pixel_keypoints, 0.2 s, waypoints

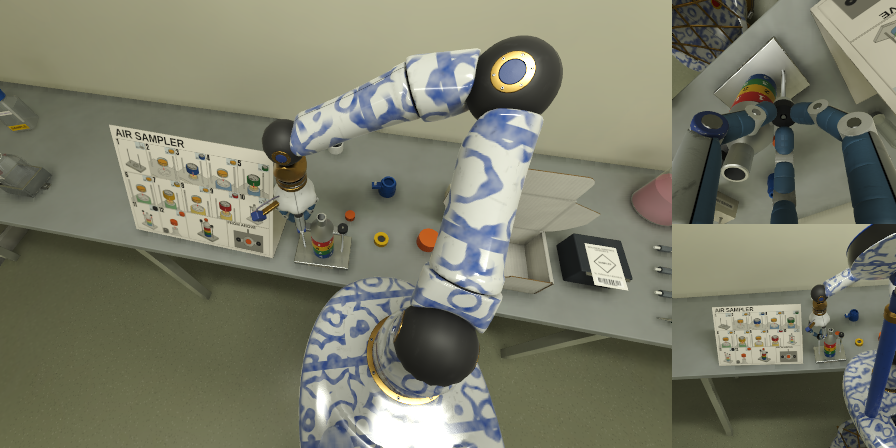R -87 -10 719, -1 50 87, -22 -85 48, 16, tips 0 -16 147, 13 8 145, -14 9 147. Base. Head -6 60. Camera 781, 0 -50 -87

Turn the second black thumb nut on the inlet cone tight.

R457448504461505500466482505t500500500i502501502m500500500 B500500500
